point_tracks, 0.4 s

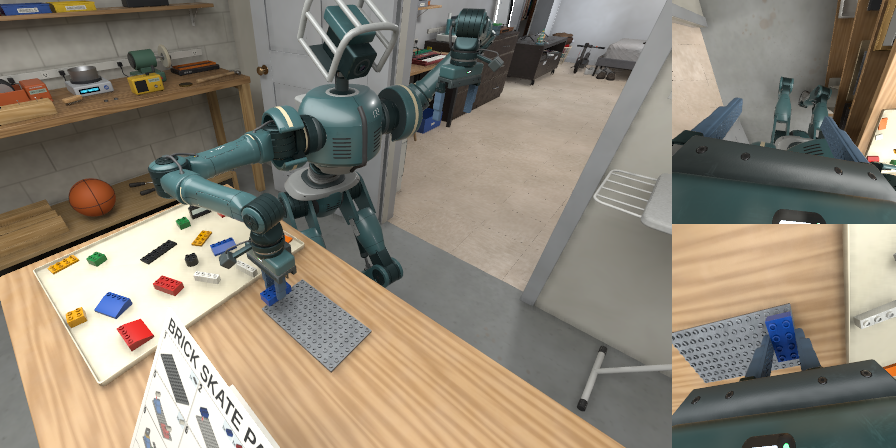R -136 146 749, 0 80 61, -72 -42 55, 31. L 322 -309 916, 0 80 60, -85 32 -41, 110. Base. Camera 626, 0 -80 -60
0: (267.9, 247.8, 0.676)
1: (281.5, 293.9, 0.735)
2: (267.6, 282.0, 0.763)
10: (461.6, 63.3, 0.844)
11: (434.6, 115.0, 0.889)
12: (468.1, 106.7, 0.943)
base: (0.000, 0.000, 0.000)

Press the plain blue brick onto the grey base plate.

0: (272.3, 251.5, 0.695)
1: (281.0, 292.8, 0.762)
2: (275.6, 288.3, 0.773)
